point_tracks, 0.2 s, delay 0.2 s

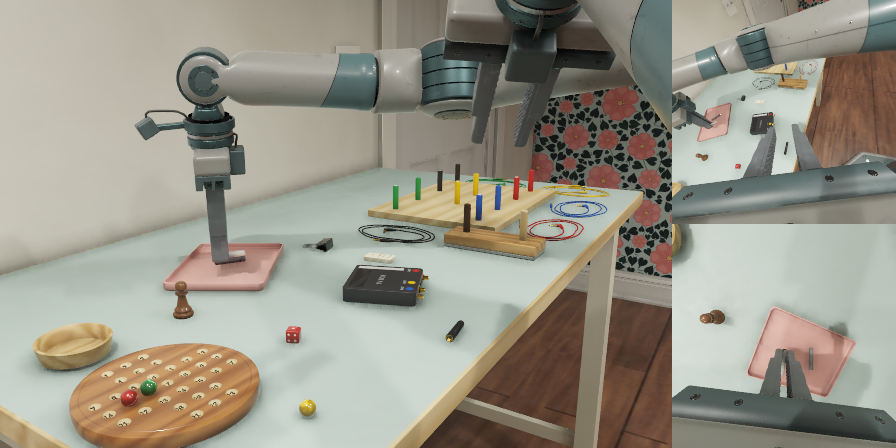R -175 40 911, 0 92 39, -18 -38 91, 9. L 162 -94 596, 7 44 89, 99 10 -13, 30. Camera 317, -2 -97 -26
0: (212.7, 173.6, 0.865)
1: (219.1, 253.7, 0.898)
2: (218.9, 245.7, 0.924)
10: (524.3, 40.9, 0.489)
11: (525.2, 129.9, 0.592)
12: (473.6, 125.7, 0.599)

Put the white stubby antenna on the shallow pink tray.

0: (213.8, 181.4, 0.868)
1: (219.9, 259.7, 0.905)
2: (219.8, 254.0, 0.923)
10: (524.4, 41.0, 0.488)
11: (525.4, 129.9, 0.592)
12: (473.7, 125.8, 0.599)
